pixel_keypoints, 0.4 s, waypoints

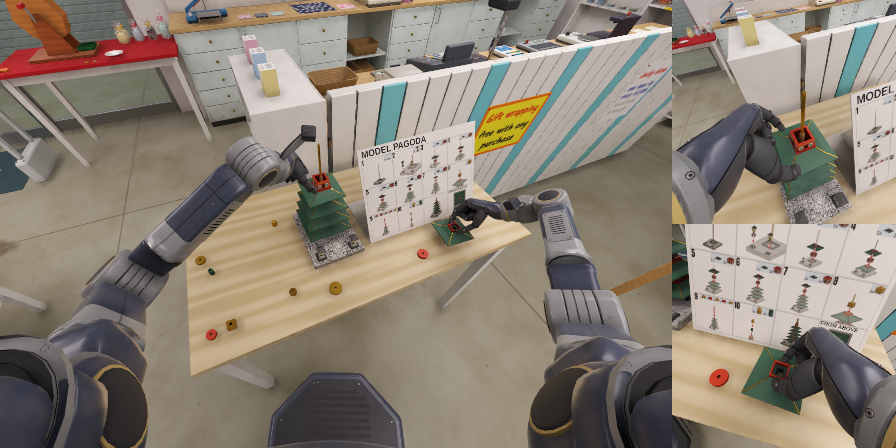R 379 5 773, -47 65 60, -30 -75 58, 14, tips 15 26 124, 15 66 126, 6 44 64, -10 41 57, -22 40 52. L -71 -115 634, 46 38 80, 36 75 -55, 41, tips 15 -8 124, 15 -85 126, 6 -44 74, -10 -40 66, -21 -39 59. Base. Camera 680, 0 -61 -79

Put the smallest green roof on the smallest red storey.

R637427423606477434602470425t501510498i501490497m500501500r499502500l500501500 L417425452454488433455456448t500499500i500500500m500500500r500500499l500501500 B500500500
